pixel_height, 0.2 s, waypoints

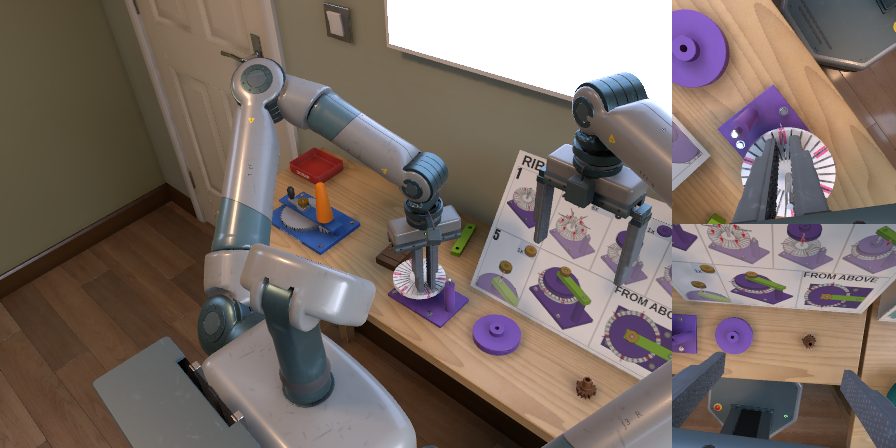R 304 669 689, 0 100 0, 64 0 -77, 128. L 81 877 857, 0 100 0, -97 0 -25, 13. Camera 944, -7 63 77, 99 11 0

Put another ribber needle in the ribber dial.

R579253275 L424277080
